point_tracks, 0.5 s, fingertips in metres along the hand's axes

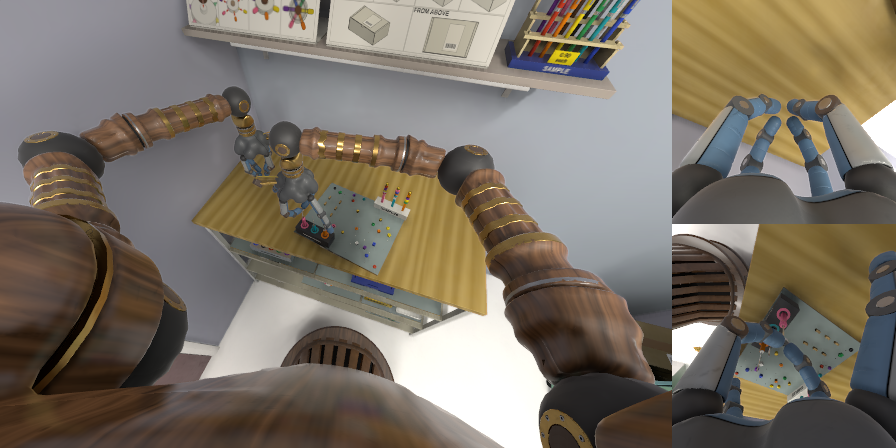R -119 -50 775, 0 54 84, 65 -64 41, 6, tips 0 -13 163, 133 0 168, 0 13 163, -132 0 168. L -302 -219 919, 0 54 84, 87 41 -27, 19, tips 0 20 179, 20 0 179, 0 -19 179, -19 0 179. Base. Camera 1619, 0 -54 -84
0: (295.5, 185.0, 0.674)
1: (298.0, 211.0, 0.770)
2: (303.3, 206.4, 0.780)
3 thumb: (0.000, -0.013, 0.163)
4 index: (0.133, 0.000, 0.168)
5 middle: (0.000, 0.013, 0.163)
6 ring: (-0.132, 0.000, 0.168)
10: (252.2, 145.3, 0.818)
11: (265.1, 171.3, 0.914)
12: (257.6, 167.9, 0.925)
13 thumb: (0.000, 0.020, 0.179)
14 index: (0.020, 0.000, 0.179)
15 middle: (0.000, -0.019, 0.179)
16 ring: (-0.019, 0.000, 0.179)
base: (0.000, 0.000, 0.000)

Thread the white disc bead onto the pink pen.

0: (296.9, 191.5, 0.699)
1: (299.7, 215.4, 0.796)
2: (303.8, 211.8, 0.804)
3 thumb: (0.000, -0.011, 0.162)
4 index: (0.132, 0.000, 0.169)
5 middle: (0.000, 0.009, 0.161)
10: (252.2, 145.3, 0.818)
11: (265.0, 171.3, 0.914)
12: (257.6, 167.9, 0.924)
16 ring: (-0.020, 0.000, 0.179)
